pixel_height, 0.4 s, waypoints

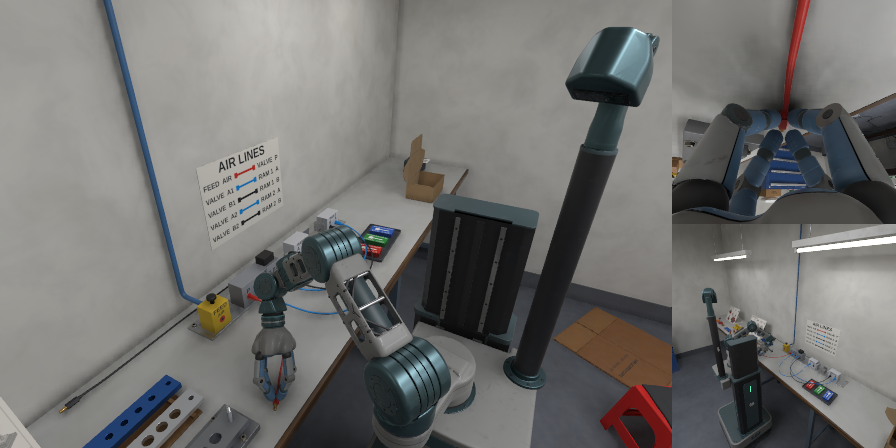R -155 796 612, 5 83 -55, 76 -39 -52, 14, tips 0 -18 159, 19 0 159, 0 15 157, -15 0 157. Base. Camera 822, 0 47 88, 100 1 0

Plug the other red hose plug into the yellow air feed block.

R275391026500500500486t500511499i489500499m500492500r508500500 B500500500
